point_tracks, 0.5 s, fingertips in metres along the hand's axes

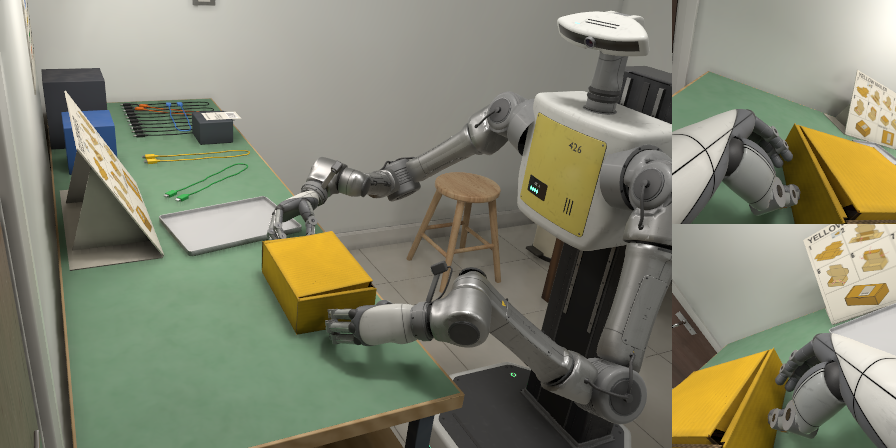R -87 42 1396, 16 83 -53, -96 1 -28, 32, tips 15 27 134, 25 75 135, 7 75 135, -11 75 132. L 20 167 1163, -47 8 88, 87 -12 48, 32, tips 15 -27 134, 25 -75 136, 7 -75 135, -11 -76 131. Base. Camera 1510, 7 -89 -44
0: (288.9, 197.8, 1.459)
1: (307.0, 241.9, 1.403)
2: (284.0, 242.3, 1.388)
3 thumb: (0.015, 0.027, 0.134)
4 index: (0.025, 0.075, 0.135)
5 middle: (0.007, 0.075, 0.135)
6 ring: (-0.011, 0.075, 0.132)
10: (380.9, 317.5, 1.057)
11: (357.6, 311.6, 1.175)
12: (333.4, 317.0, 1.150)
13 thumb: (0.015, -0.027, 0.134)
14 index: (0.025, -0.075, 0.136)
15 middle: (0.007, -0.075, 0.135)
16 ring: (-0.011, -0.076, 0.131)
base: (0.000, 0.000, 0.000)

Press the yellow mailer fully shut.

0: (289.9, 199.2, 1.453)
1: (308.2, 243.5, 1.397)
2: (285.1, 243.9, 1.382)
3 thumb: (0.015, 0.027, 0.135)
10: (379.0, 315.1, 1.063)
11: (356.1, 309.6, 1.181)
12: (331.9, 314.8, 1.156)
13 thumb: (0.015, -0.026, 0.135)
14 index: (0.024, -0.075, 0.135)
15 middle: (0.007, -0.075, 0.136)
16 ring: (-0.011, -0.075, 0.131)
